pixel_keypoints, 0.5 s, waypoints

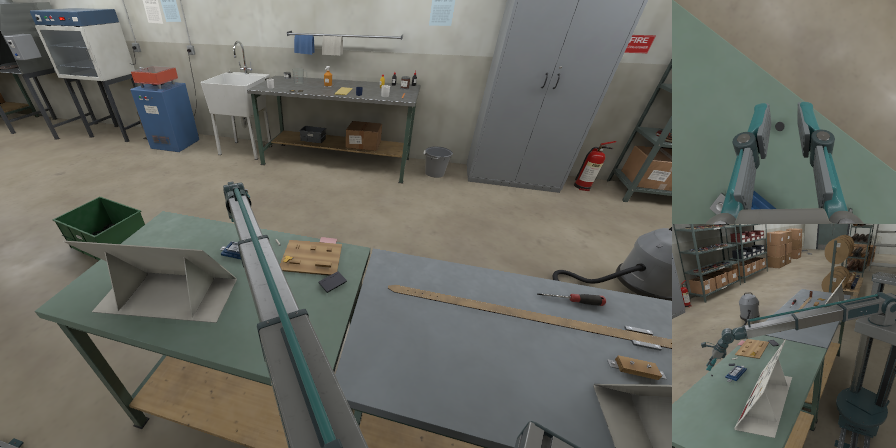R -421 -29 1410, -23 36 90, 91 -24 33, 25. Base. Camera 1716, 0 -81 -58

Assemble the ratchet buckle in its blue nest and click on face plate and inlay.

R401488517396505516407501515 B500500500
